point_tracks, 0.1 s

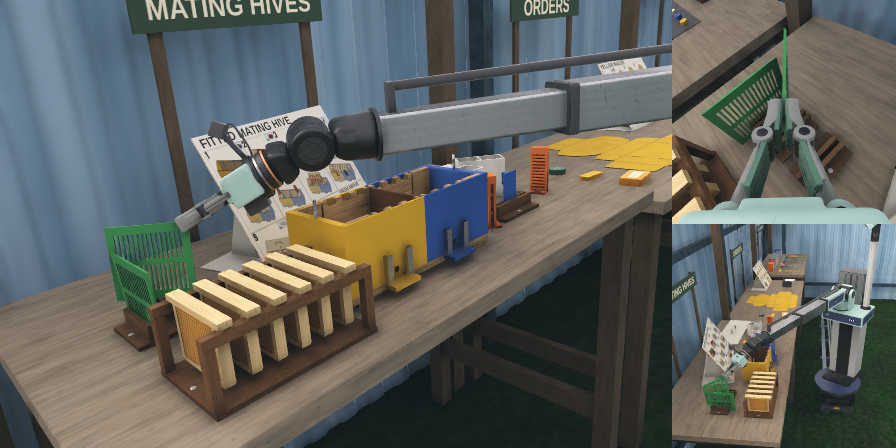R -233 -5 870, -85 52 11, 1 -18 98, 2. Camera 408, -10 -95 -31
0: (250.3, 179.6, 0.857)
1: (184.5, 221.1, 0.859)
2: (188.4, 218.6, 0.881)

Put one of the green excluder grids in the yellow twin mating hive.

0: (255.8, 180.7, 0.847)
1: (189.2, 222.6, 0.849)
2: (192.6, 220.3, 0.869)
